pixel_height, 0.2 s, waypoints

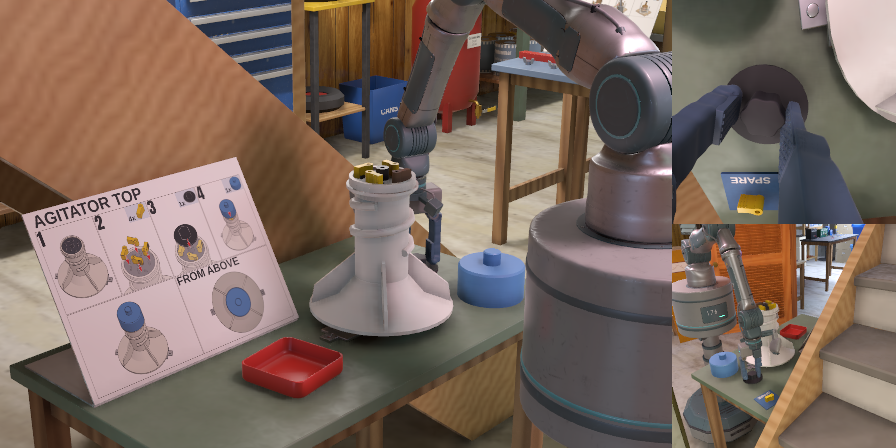R 132 749 1888, 0 100 1, -94 0 -34, 41. Base. Camera 778, 0 34 94, 100 0 0

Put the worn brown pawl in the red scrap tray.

R405260031 B501499500
